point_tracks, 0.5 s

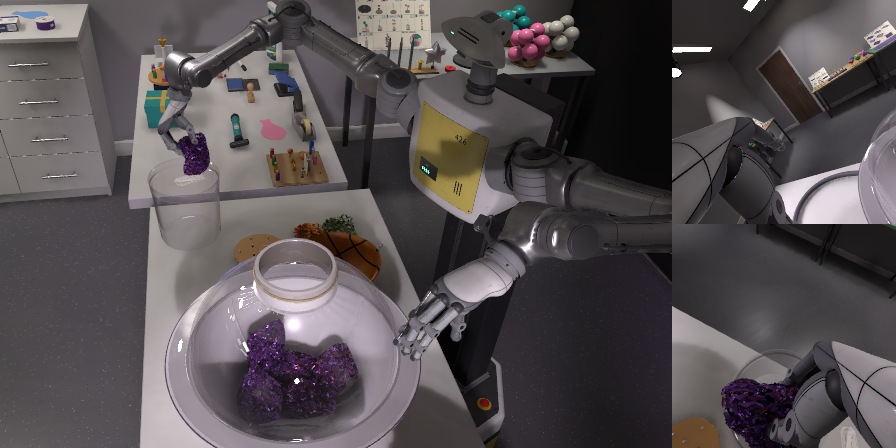R -425 -211 1700, 42 77 47, -89 44 8, 18, tips 14 26 135, 25 60 137, 7 59 136, -11 57 132. L 146 173 918, -35 85 39, 73 -1 68, 104, tips 9 10 133, 25 -112 135, 6 -113 135, -11 -113 131. Base. Camera 1204, 5 -78 -62
0: (163.0, 113.1, 1.644)
1: (192.2, 146.3, 1.699)
2: (180.7, 152.2, 1.702)
3: (0.014, 0.026, 0.135)
4: (0.025, 0.060, 0.137)
5: (0.007, 0.059, 0.136)
6: (-0.011, 0.057, 0.132)
10: (463.2, 271.3, 0.871)
11: (453.2, 329.7, 0.960)
12: (403.3, 340.9, 0.875)
13: (0.009, 0.010, 0.133)
14: (0.025, -0.112, 0.135)
15: (0.006, -0.113, 0.135)
16: (-0.011, -0.113, 0.131)
base: (0.000, 0.000, 0.000)

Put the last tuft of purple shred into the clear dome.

0: (161.2, 105.8, 1.630)
1: (188.7, 140.4, 1.686)
2: (181.7, 144.1, 1.688)
3: (0.016, 0.035, 0.134)
4: (0.024, 0.055, 0.135)
5: (0.006, 0.057, 0.135)
6: (-0.011, 0.054, 0.131)
10: (463.0, 271.4, 0.871)
11: (453.0, 329.7, 0.960)
12: (403.1, 341.0, 0.875)
